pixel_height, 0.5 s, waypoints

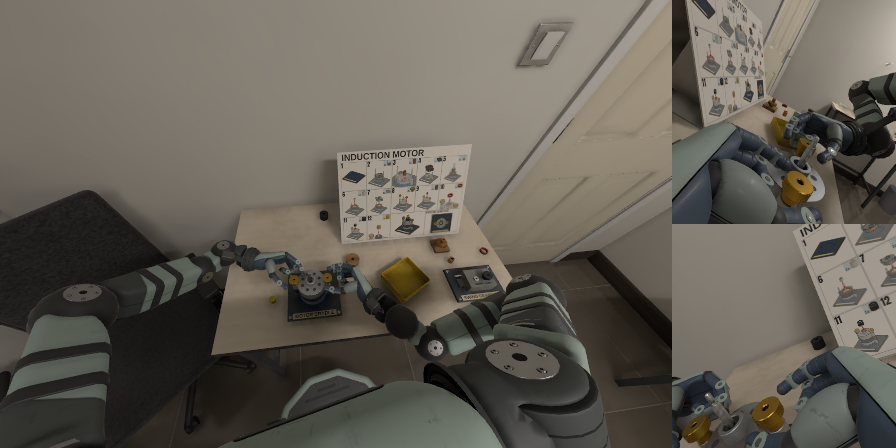R -17 546 262, -97 22 12, 12 1 99, 26, tips 13 12 104, 13 66 105, 6 37 60, -8 34 53. L -112 546 258, 66 21 -72, -74 0 -67, 26, tips 13 -13 104, 13 -66 105, 5 -36 60, -8 -34 53. Base. Head -16 51. Camera 646, 0 78 63, 100 0 0

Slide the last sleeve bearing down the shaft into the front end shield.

R337275113500500500499t500501500i500500500m500500501r500499502 L292278100500500500499t500500500i500500500m500500502r500501502
